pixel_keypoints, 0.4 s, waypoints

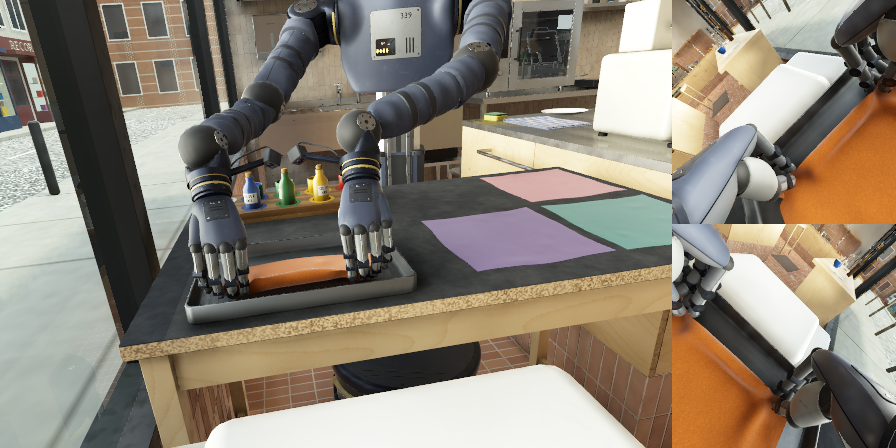R -144 93 616, 7 94 33, 32 29 -90, 0, tips 16 37 125, 21 52 126, 4 52 126, -13 51 121, -28 53 109. L 31 71 637, 7 94 33, 5 -33 94, 0, tips 14 -37 125, 21 -52 126, 4 -53 125, -13 -52 122, -28 -53 109. Base. Camera 311, -7 -94 -34

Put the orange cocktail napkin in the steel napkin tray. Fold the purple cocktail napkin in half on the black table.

R389478500401583514405600486t499493500i500513499m500510499r500511500l500511500 L514455500519559513519575486t501507499i499486499m500491500r500489500l500489500
